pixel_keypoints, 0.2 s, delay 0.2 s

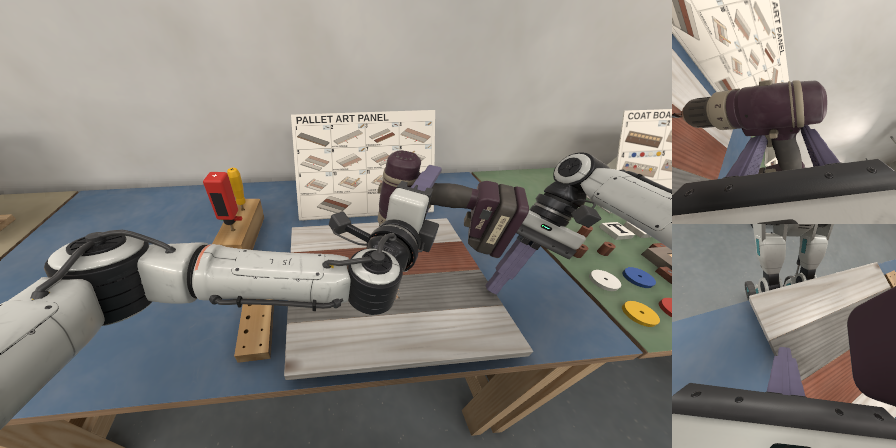R 333 131 565, -41 85 33, -85 -49 21, 0. L 173 -66 501, 50 -52 69, 2 -79 -61, 59. Base. Head 0 40. Camera 516, 0 -77 -64

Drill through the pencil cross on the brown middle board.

R691523503660597504651589504 L571492493596418500587466488 B500500500 E500500
